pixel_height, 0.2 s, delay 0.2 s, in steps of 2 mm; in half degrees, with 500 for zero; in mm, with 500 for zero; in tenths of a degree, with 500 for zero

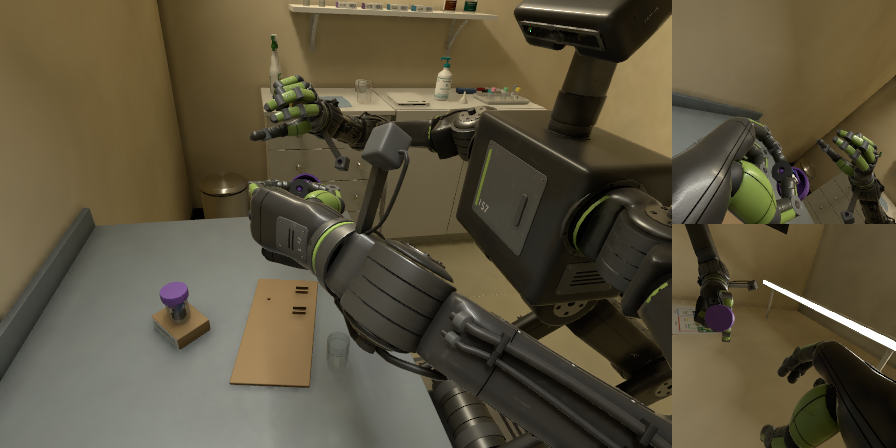R -97 182 572, -72 6 -69, 48 -68 -56, 58, tips 15 10 124, 24 84 125, 6 84 125, -10 41 66, -21 39 60. L -32 207 411, 10 19 98, 99 1 -10, 8, tips 19 -30 106, 19 -62 108, 6 -45 63, -10 -43 56, -22 -42 51. Base. Camera 1272, 2 53 85, 100 -5 0

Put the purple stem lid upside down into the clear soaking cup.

R281120552460477422501t500501500i500500500m500500500r500500500l501500500 L313152555529488498492t500493497i501509496m500500500r500501500l500500500
